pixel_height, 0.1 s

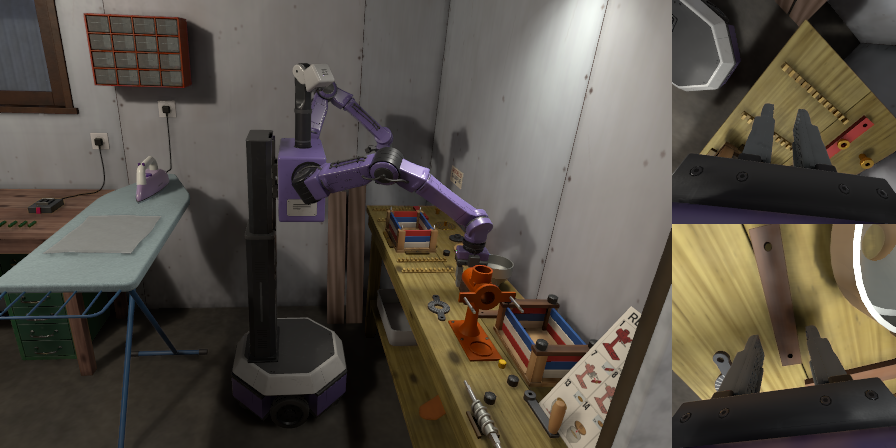R 456 710 1277, 0 100 0, 99 0 -10, 48. L 234 599 2042, 0 100 0, 81 0 58, 24. Base. Camera 760, 1 38 93, 100 -4 0

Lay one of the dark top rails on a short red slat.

R465289021500500500494 L380180161500500500500 B500500500
